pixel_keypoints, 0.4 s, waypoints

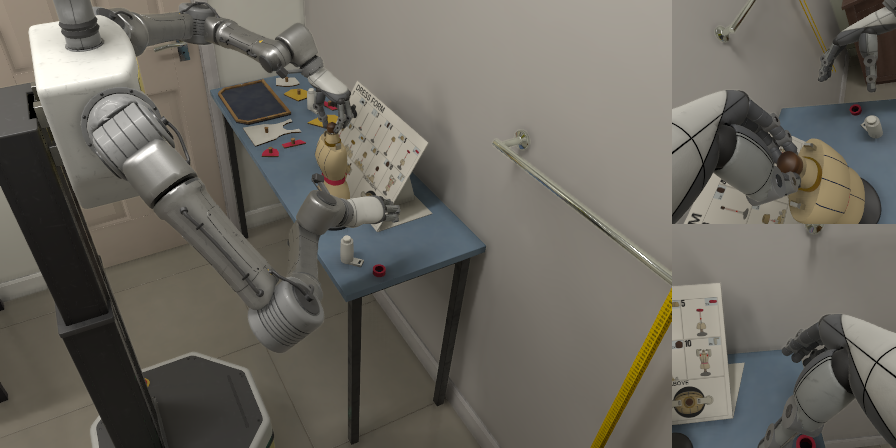R 84 -27 1477, 9 17 98, 98 -17 -6, 100, tips 9 -7 134, 24 109 135, 7 109 135, -11 110 131. L -10 -265 1560, 1 76 65, -90 -28 33, 19, tips 16 -32 134, 26 -68 136, 7 -67 135, -11 -46 60. Base. Camera 1916, -1 -77 -64

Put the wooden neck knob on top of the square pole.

R530468500509488500555476500m500500500r500500500 L495290501495348502497355499t501474491i497515495m500510496r500500500 B500500500
